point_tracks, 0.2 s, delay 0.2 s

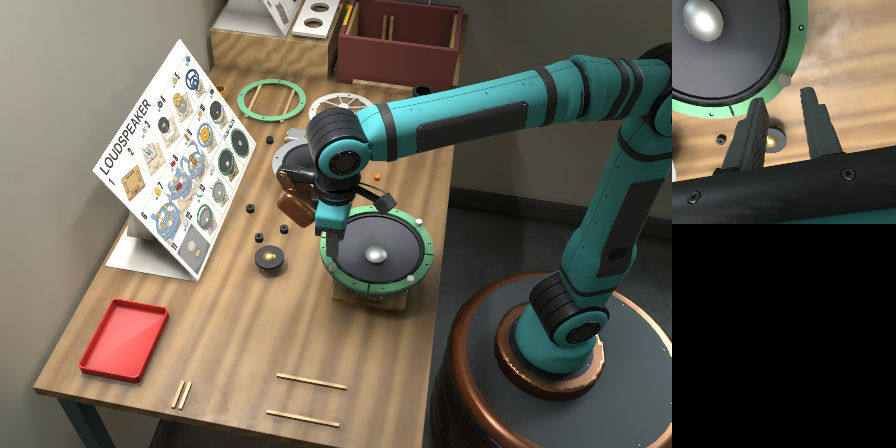R -3 32 1141, -2 68 73, -19 72 -67, 28. Base. Camera 1848, 3 -68 -73
0: (335.2, 192.2, 1.053)
1: (336.1, 231.5, 1.157)
2: (330.9, 252.0, 1.125)
base: (0.000, 0.000, 0.000)

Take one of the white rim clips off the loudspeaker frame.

0: (333.9, 208.8, 1.081)
1: (334.9, 245.8, 1.186)
2: (329.8, 266.1, 1.153)
